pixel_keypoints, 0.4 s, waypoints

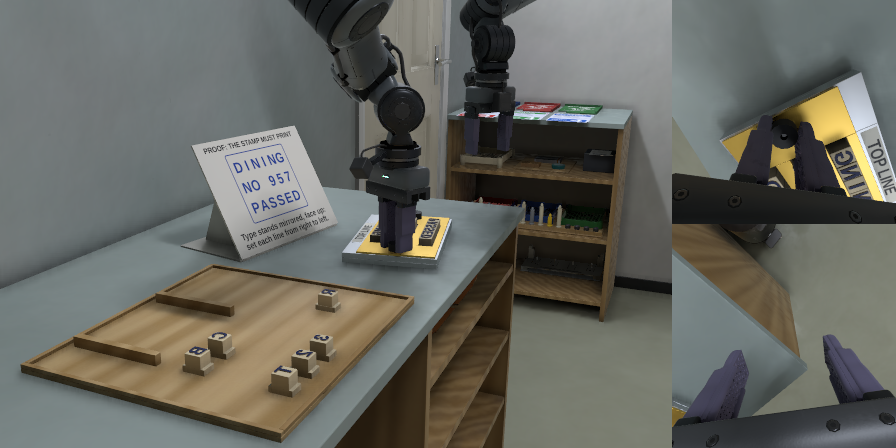R 315 -161 1515, 0 96 28, 87 -14 47, 74. L 95 27 1142, 1 96 28, -61 -22 76, 25. Base. Camera 382, -1 -96 -28

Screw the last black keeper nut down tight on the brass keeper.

R653296500 L560412500560520500559530500 B500500500
